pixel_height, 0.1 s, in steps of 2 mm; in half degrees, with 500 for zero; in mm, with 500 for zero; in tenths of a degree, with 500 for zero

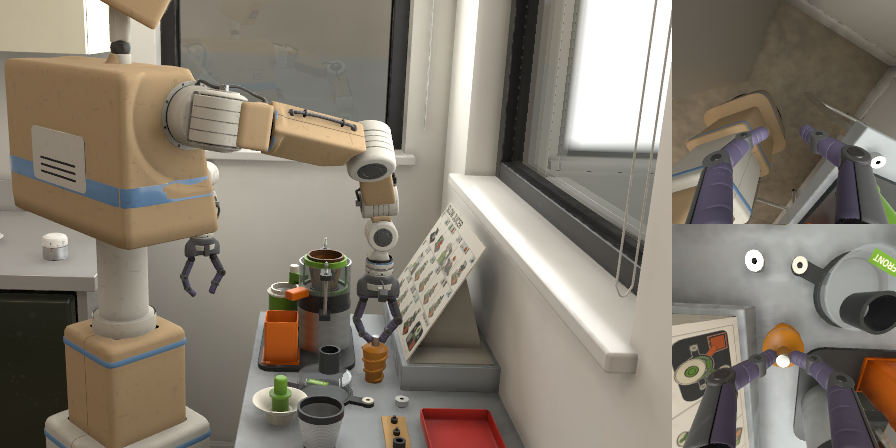R 112 661 1538, 0 100 0, -100 0 -3, 13, tips 0 -16 145, 0 14 146. L -325 692 1880, 0 100 0, 87 0 50, 35, tips 0 26 146, 0 -26 146. Base. Camera 1525, 1 26 97, 100 -4 0

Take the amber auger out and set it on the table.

R375336432500500500506t500496500i500504500 L202289416500500500501t500500500i500500500 B500500500
